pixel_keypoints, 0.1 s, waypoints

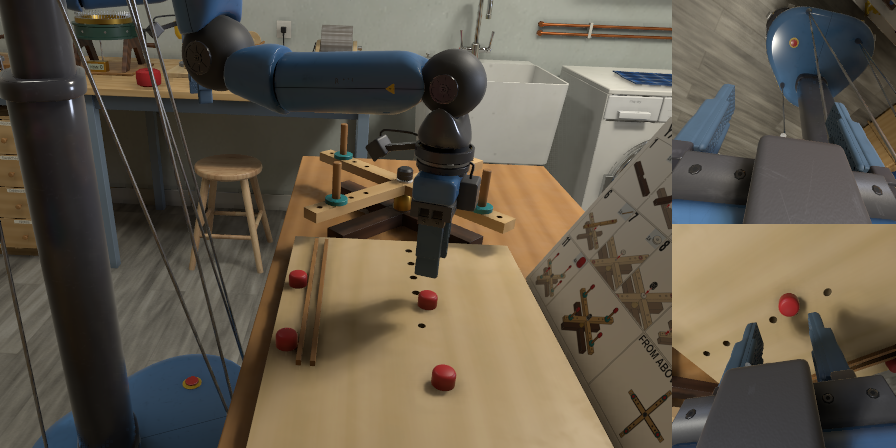R 125 43 732, -3 90 43, -36 39 -85, 48. L -293 -285 1218, -3 91 42, 39 40 -83, 94. Base. Camera 438, 3 -91 -42

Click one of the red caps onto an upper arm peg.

R604426499600539498588573498 L361216500 B500499500
